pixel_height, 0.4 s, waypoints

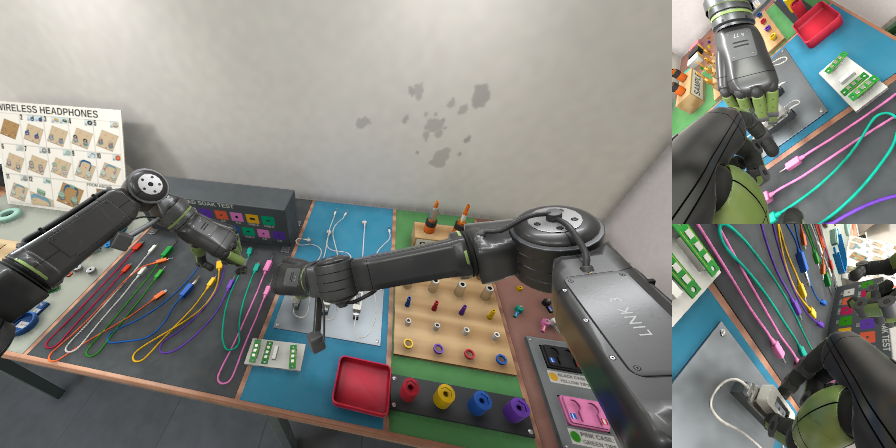R -87 543 381, 8 87 49, -98 -1 18, 3, tips 16 33 124, 16 60 125, 6 44 70, -10 40 61, -21 39 55. L -238 490 388, 4 100 0, -98 3 19, 33, tips 15 -14 109, 16 -80 109, 6 -44 75, -10 -40 66, -21 -39 60. Base. Camera 584, 0 67 74, 100 0 0

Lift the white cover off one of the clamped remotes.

R296285054500500500497t504531485i507467482m500500497r500501496l500501498 L225271094t500500500i500500500m500500500r499500500l500500500 B500500500
